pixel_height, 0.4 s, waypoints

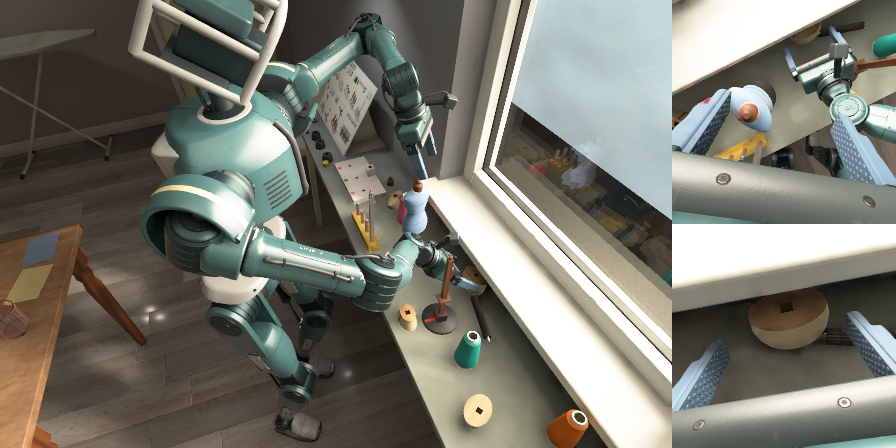R 281 874 662, 75 66 9, 24 -14 -96, 104. L 176 571 766, 32 94 -12, -37 0 -93, 90. Base. Camera 941, -5 71 71, 100 8 0

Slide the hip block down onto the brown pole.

R473277037501499500500 L426161370 B500500500
